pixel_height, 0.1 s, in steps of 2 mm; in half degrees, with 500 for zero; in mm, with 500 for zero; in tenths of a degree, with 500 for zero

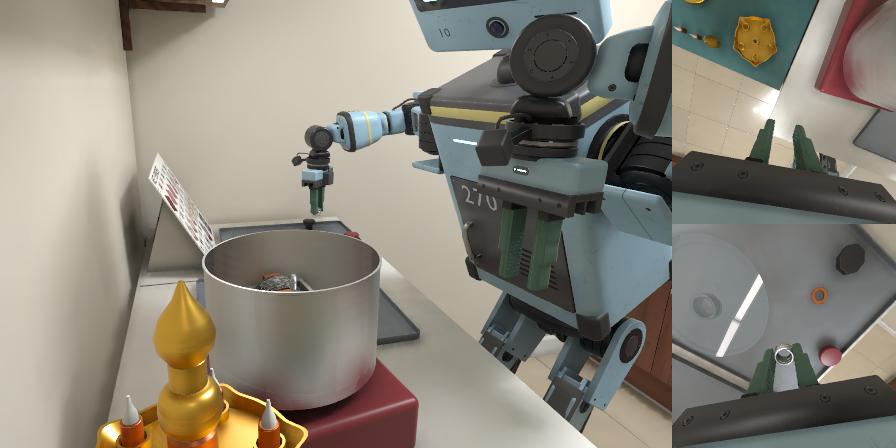R -49 360 1379, -1 100 -1, 43 1 90, 25. L 198 182 459, 0 100 0, -46 0 89, 27. Base. Camera 1261, 1 28 96, 100 -2 0

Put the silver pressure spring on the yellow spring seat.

R312206460499493500494 L523269540500500500500 B500500500
